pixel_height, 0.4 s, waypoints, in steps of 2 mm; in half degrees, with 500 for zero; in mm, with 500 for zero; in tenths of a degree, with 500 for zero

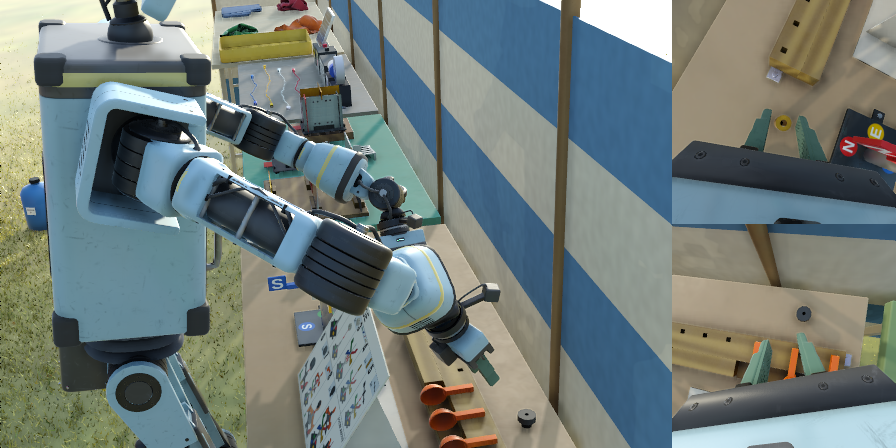R 184 822 1207, 45 87 22, 47 -1 -88, 36. L 88 872 1593, 16 85 -51, -95 -1 -32, 35. Base. Camera 1644, -3 41 91, 100 7 0

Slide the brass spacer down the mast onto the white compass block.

R482370411500500500500 L408299375500500500500 B500500500
